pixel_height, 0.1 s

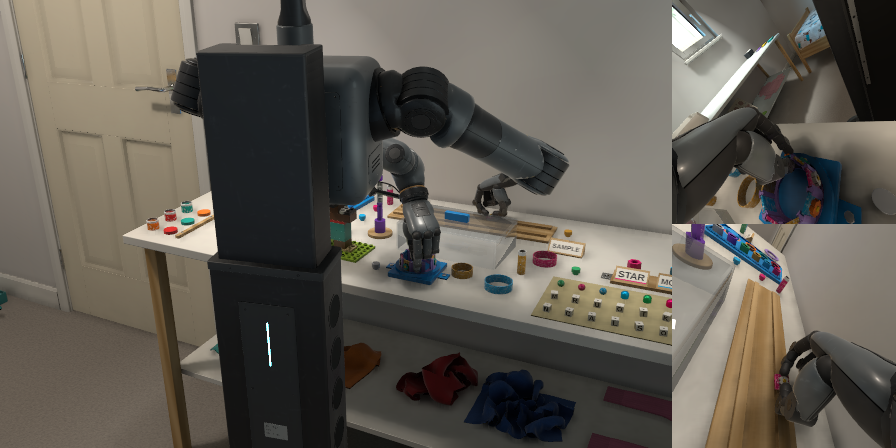R 381 708 1757, 0 100 2, -58 -1 82, 2, tips 16 32 106, 25 57 109, 6 45 63, -14 42 57. L 157 685 1437, 3 100 -6, -25 7 97, 0, tips 17 -36 123, 24 -56 125, 6 -45 64, -14 -43 56. Base. Camera 725, -1 38 93, 100 3 0

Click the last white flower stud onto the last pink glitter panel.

R490218009499500500498t503514495i499488493m500500500r500500500 L418262039500500500500t503489497i499510496m500500500r500500500
